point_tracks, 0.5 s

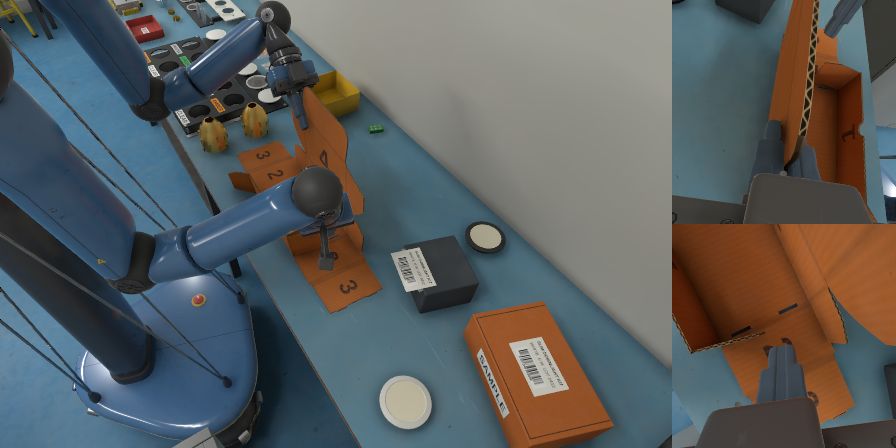R -16 7 853, 5 24 97, 97 -26 1, 0. L -61 -218 939, 32 94 8, -88 33 -34, 7. Base. Camera 1578, 0 -64 -77
0: (322.3, 210.4, 0.737)
1: (322.1, 228.1, 0.853)
2: (332.0, 225.4, 0.853)
10: (288.3, 67.2, 0.929)
11: (301.0, 123.2, 0.934)
12: (312.3, 120.0, 0.944)
base: (0.000, 0.000, 0.000)

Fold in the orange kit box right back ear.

0: (388.3, 229.9, 0.780)
1: (372.4, 238.3, 0.897)
2: (382.1, 237.8, 0.899)
10: (289.5, 72.3, 0.939)
11: (302.1, 127.5, 0.944)
12: (310.9, 125.3, 0.952)
